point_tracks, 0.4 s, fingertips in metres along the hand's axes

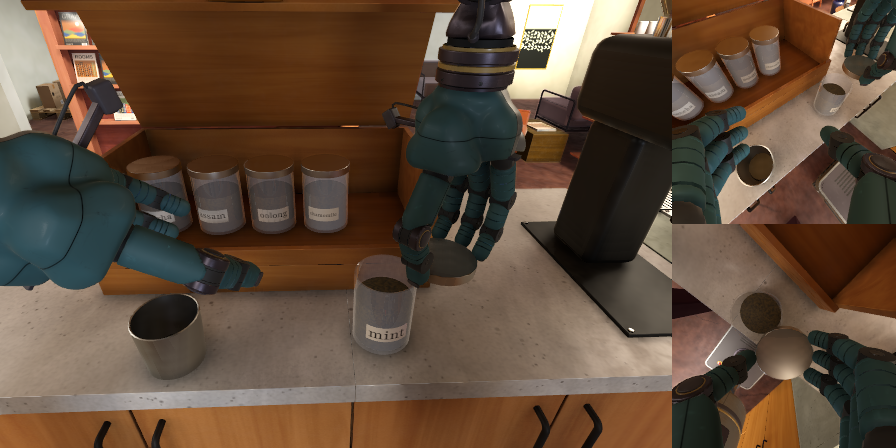R 159 37 541, 1 85 52, 71 -38 60, 97, tips 0 -63 232, 37 52 234, 0 62 235, -37 48 233. L -175 32 460, 40 24 88, 83 32 -46, 126, tips 0 78 232, 37 -76 235, 0 -76 235, -37 -76 234. Camera 487, 0 -86 -51
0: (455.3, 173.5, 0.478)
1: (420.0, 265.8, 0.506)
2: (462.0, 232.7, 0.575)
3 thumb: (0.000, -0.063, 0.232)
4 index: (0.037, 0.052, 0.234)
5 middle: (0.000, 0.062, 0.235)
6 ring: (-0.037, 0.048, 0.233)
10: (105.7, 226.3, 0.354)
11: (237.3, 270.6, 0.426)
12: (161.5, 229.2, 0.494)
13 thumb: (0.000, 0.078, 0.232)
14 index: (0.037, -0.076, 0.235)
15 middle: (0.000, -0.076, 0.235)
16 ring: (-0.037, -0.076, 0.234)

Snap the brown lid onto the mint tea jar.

0: (410.8, 177.2, 0.466)
1: (381.2, 269.4, 0.498)
2: (422.8, 238.9, 0.559)
3 thumb: (0.000, -0.039, 0.228)
4 index: (0.037, 0.042, 0.232)
5 middle: (0.000, 0.039, 0.232)
6 ring: (-0.037, 0.042, 0.233)
10: (105.5, 226.1, 0.354)
11: (237.4, 270.6, 0.426)
12: (161.3, 229.1, 0.494)
13 thumb: (0.000, 0.079, 0.232)
15 middle: (0.000, -0.077, 0.234)
